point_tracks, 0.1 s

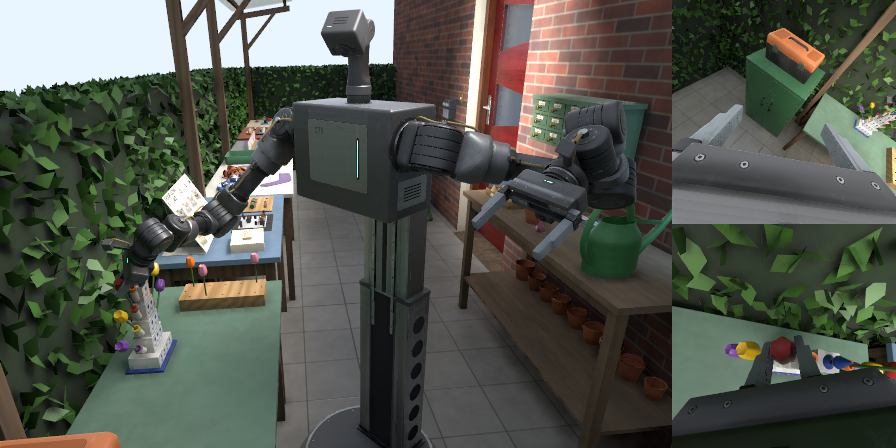R -593 175 1207, -61 69 40, -37 -69 63, 30. L 278 18 708, -73 66 -18, -52 -38 76, 110. Base. Camera 890, -2 -94 -35
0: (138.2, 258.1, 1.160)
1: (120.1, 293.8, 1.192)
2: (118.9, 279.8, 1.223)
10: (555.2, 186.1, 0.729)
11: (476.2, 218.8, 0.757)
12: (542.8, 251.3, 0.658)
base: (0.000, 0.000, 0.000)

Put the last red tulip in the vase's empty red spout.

0: (138.1, 258.1, 1.159)
1: (119.6, 289.7, 1.200)
2: (119.2, 283.9, 1.213)
10: (555.4, 186.3, 0.729)
11: (476.4, 219.0, 0.757)
12: (543.1, 251.5, 0.658)
